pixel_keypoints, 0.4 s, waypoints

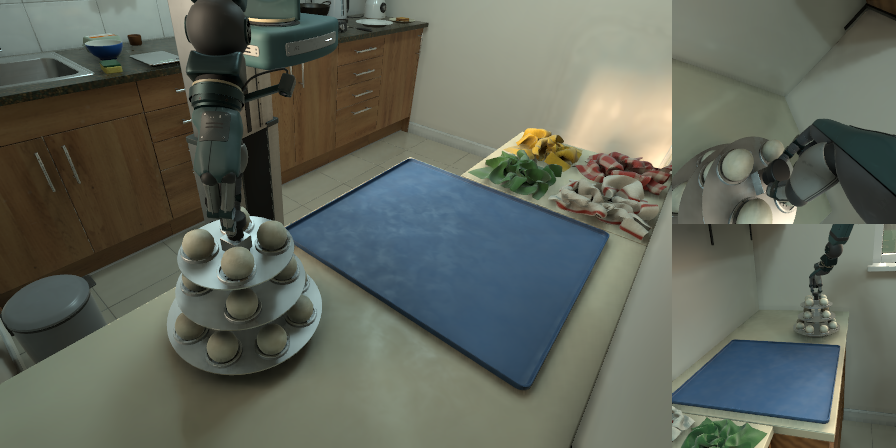R -137 -9 503, -3 81 59, 1 59 -81, 16, tips 12 26 125, 16 69 125, 7 44 70. Base. Camera 494, 3 -81 -59

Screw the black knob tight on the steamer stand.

R384360499400474505393502494t502496500i499506500m500500499
